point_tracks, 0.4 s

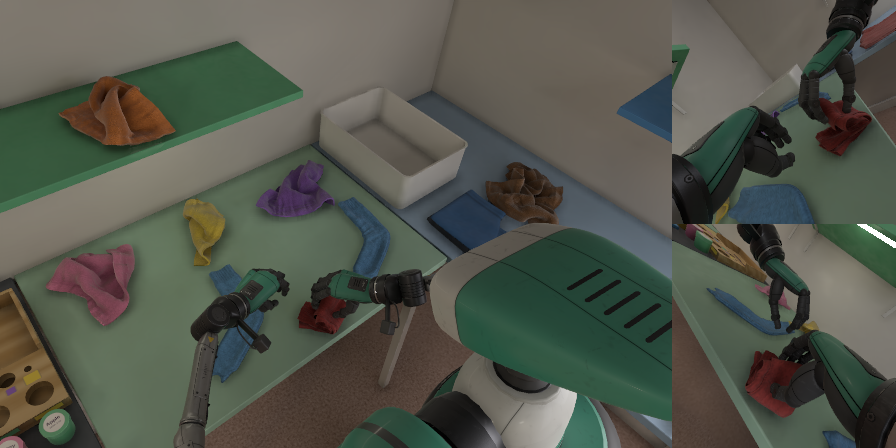R -21 195 1155, -44 54 72, -85 -51 -14, 37, tips 15 21 124, 21 73 125, 4 73 125, -13 74 122, -28 75 109. L -130 165 1136, 20 30 93, -51 84 -16, 14, tips 15 -32 124, 21 -61 125, 4 -62 125, -13 -61 122, -28 -64 109. Base. Camera 1015, 9 -68 -72
0: (350.2, 284.0, 1.069)
1: (336.5, 313.6, 1.159)
2: (315.4, 301.7, 1.151)
3: (0.015, 0.021, 0.124)
4: (0.021, 0.073, 0.125)
5: (0.004, 0.073, 0.125)
6: (-0.013, 0.074, 0.122)
7: (-0.028, 0.075, 0.109)
10: (259.0, 285.9, 1.024)
11: (273.3, 302.4, 1.133)
12: (281.3, 289.3, 1.139)
13: (0.015, -0.032, 0.124)
14: (0.021, -0.061, 0.125)
15: (0.004, -0.062, 0.125)
16: (-0.013, -0.061, 0.122)
17: (-0.028, -0.064, 0.109)
base: (0.000, 0.000, 0.000)

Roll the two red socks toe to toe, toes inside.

0: (364.7, 292.2, 1.074)
1: (336.7, 314.4, 1.161)
2: (319.2, 299.8, 1.142)
3: (0.015, 0.020, 0.124)
4: (0.021, 0.072, 0.125)
6: (-0.013, 0.073, 0.122)
10: (259.1, 285.9, 1.024)
11: (273.3, 302.4, 1.133)
12: (281.3, 289.3, 1.139)
14: (0.021, -0.060, 0.125)
17: (-0.028, -0.063, 0.109)
